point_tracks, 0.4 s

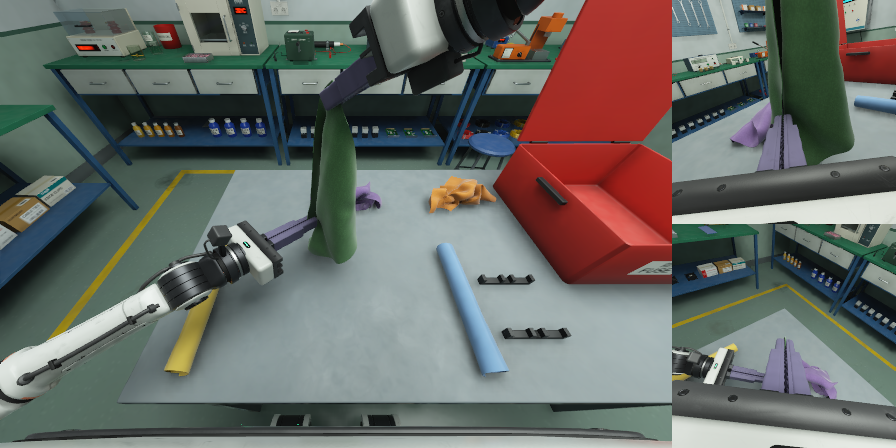R -4 -175 308, -58 -5 82, 71 -53 47, 2. L -60 -4 514, 70 -40 59, 70 53 -48, 2. Base. Head 0 48. Camera 1299, 0 -67 -74
0: (404.8, 43.2, 0.210)
1: (326.5, 98.1, 0.303)
2: (337.9, 93.8, 0.313)
10: (262.3, 245.1, 0.442)
11: (312.2, 223.7, 0.508)
12: (306.0, 218.7, 0.519)
base: (0.000, 0.000, 0.000)
head: (-0.002, 0.839)

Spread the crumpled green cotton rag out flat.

0: (404.8, 43.1, 0.210)
1: (327.0, 97.8, 0.303)
2: (337.4, 93.9, 0.312)
10: (262.2, 245.1, 0.442)
11: (311.8, 223.4, 0.509)
12: (306.1, 218.9, 0.518)
